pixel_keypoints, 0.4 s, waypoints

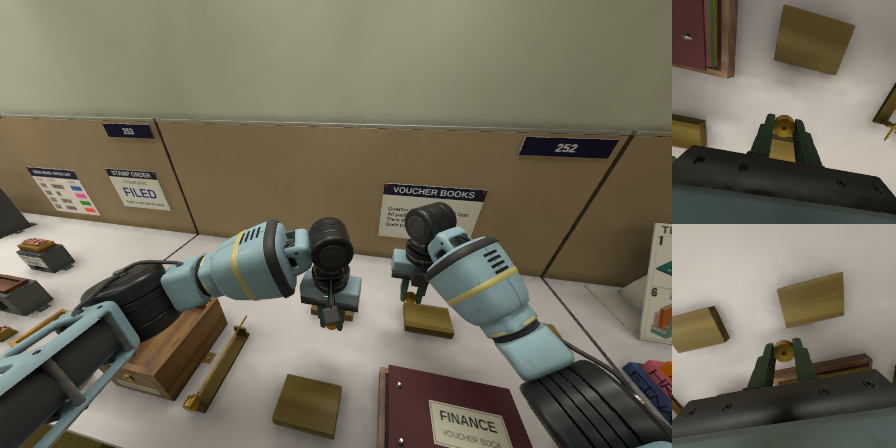R 181 175 541, 0 85 52, 98 11 -18, 25. L -9 211 484, 0 86 51, -98 -10 17, 26. Base. Head 12 31. Camera 1335, 0 -86 -52

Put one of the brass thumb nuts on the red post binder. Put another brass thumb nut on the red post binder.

R583549500569605496578608504 L494584500491642495499645504 B437445500 E501499
